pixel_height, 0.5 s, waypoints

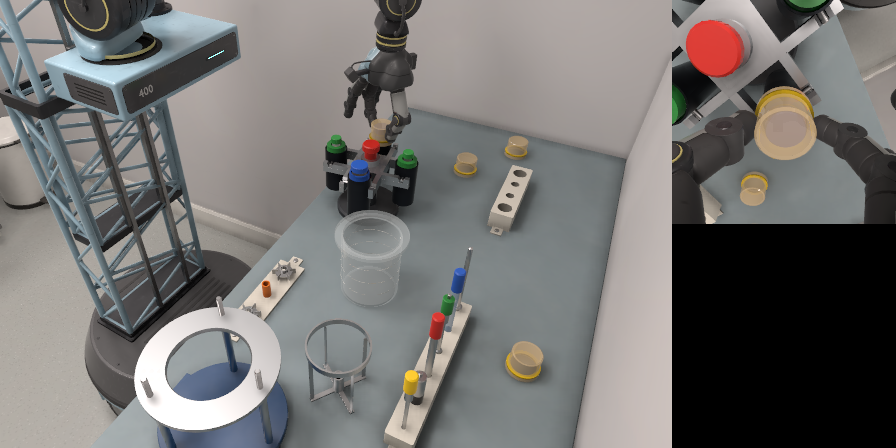R 101 578 1008, -3 100 0, -49 -1 87, 42, tips 0 -33 175, 30 94 176, 0 32 178, -30 94 176. Base. Camera 746, 0 65 76, 100 0 0

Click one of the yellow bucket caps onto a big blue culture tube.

R383115192500500500511t500493500i500507497m500507500r500507497 B500500500
